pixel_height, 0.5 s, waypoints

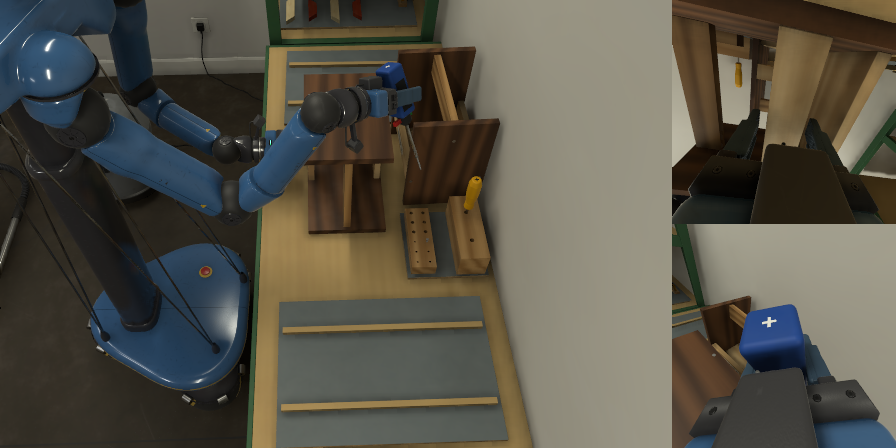R 146 845 961, 78 28 56, 63 -44 -64, 46. L -60 1158 1102, 100 1 4, -4 0 100, 66. Base. Camera 1278, 0 80 59, 100 0 0

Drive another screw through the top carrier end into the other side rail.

R362045496503502509490 L311147120 B500500500
